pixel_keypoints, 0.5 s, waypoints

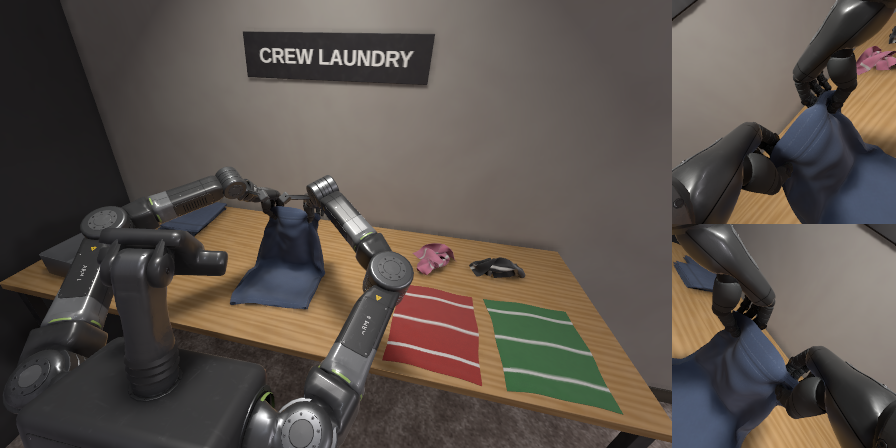R -86 -13 1027, -6 74 67, -23 -67 71, 1, tips 18 47 120, 22 64 126, 5 62 125, -13 57 122, -27 58 109. L -208 -26 1046, 10 75 65, -55 59 -60, 1, tips 17 -46 121, 22 -63 126, 4 -60 125, -13 -56 122, -27 -57 109. Base. Camera 733, 2 -87 -50

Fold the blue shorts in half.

R473462489473505497472502490t501521488i498479492m500491496r500500499l500500500 L428456489436499496438496490t502477487i498521492m500509496r500500500l500500500 B500500500
